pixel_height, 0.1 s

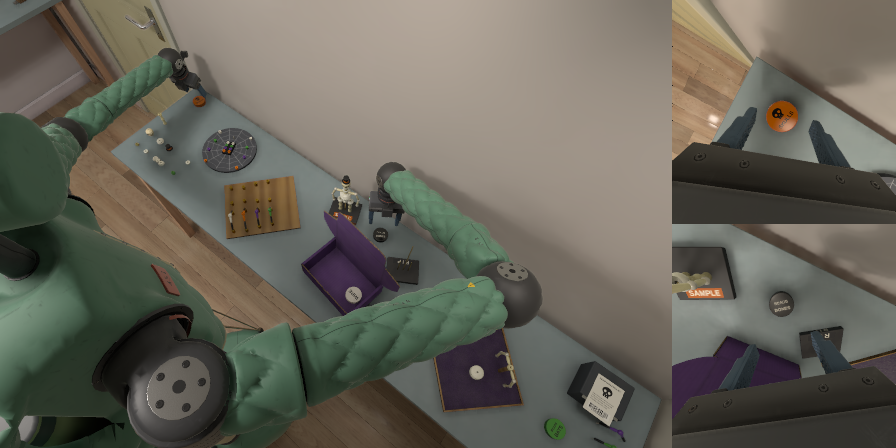R 153 1122 576, -1 99 -16, 100 0 -8, 74. L -604 1202 1237, 9 97 24, 94 0 -35, 74. Base. Camera 1266, 0 89 45, 100 0 0

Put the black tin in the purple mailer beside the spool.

R382224093501502500500 L194091064
